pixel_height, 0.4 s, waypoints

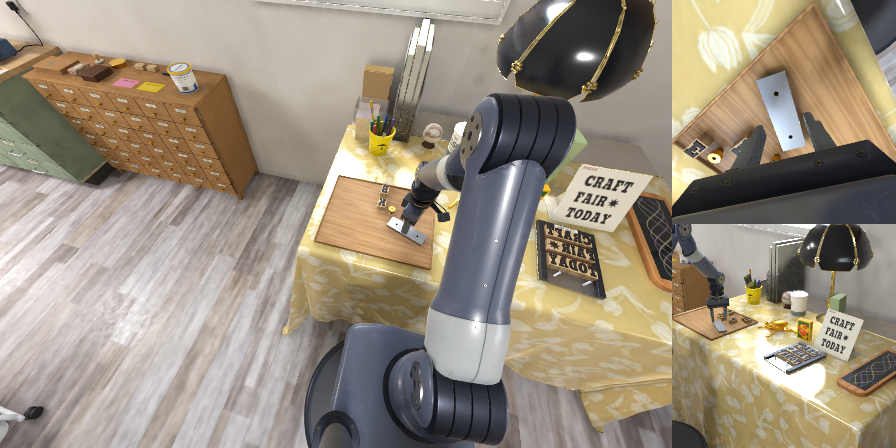R 244 693 465, 0 100 1, -62 1 -79, 56. Base. Camera 751, 0 83 56, 100 0 0

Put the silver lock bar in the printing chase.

R409223055500500499500 B500500500
